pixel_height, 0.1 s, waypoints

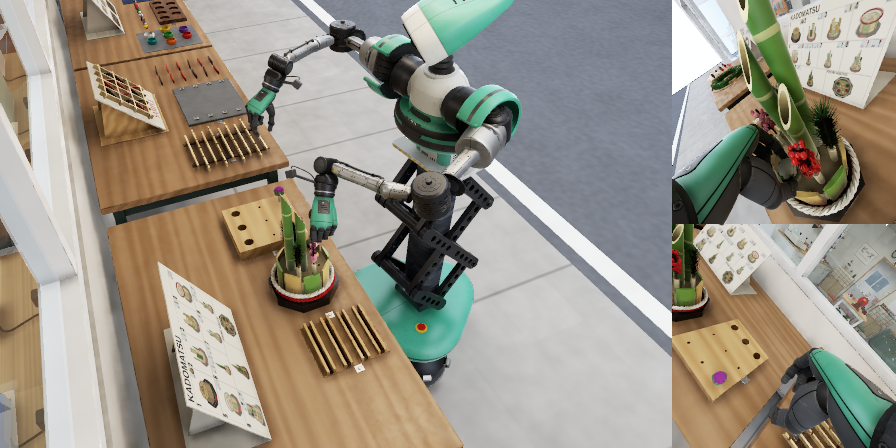R -241 971 1522, 1 100 0, -72 0 -70, 22, tips 15 21 125, 15 72 125, 6 43 74, -10 40 66, -21 39 60. L -69 1088 1120, -19 98 -2, -7 1 100, 18, tips 16 -25 124, 15 -71 126, 7 -45 63, -10 -43 56, -22 -41 51. Base. Camera 1241, 0 67 74, 100 0 0

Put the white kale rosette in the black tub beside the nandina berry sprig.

R263130270500500500499t500500500i500499500m500500500l500500500 L312241147501500501484t501488497i501511497m500501500r500500500l501501500 B500500500
